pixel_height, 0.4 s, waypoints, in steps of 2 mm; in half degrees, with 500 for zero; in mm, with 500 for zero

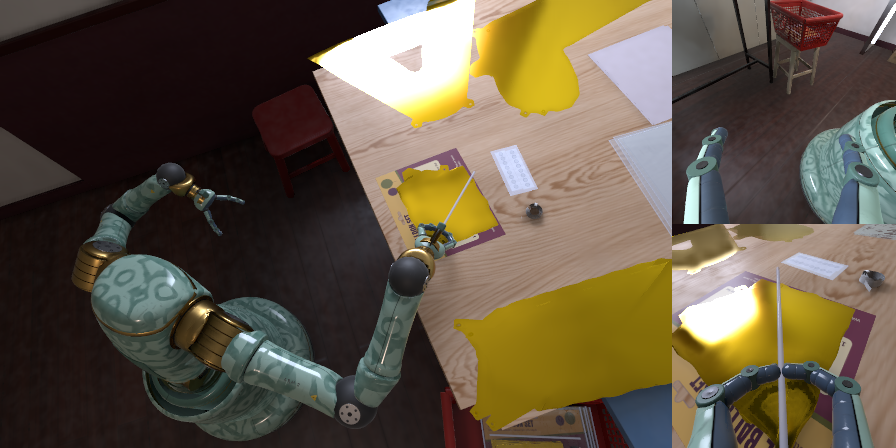R 115 744 280, 46 56 69, 83 0 -55, 0, tips 0 -8 84, 0 4 85. L -393 871 389, 72 54 -44, -53 0 -85, 83, tips 0 50 96, 0 -49 97. Camera 1521, -12 92 37, 99 13 0

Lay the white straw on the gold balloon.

R439230382500500500499t500501499i500497497 L229216325501500500500
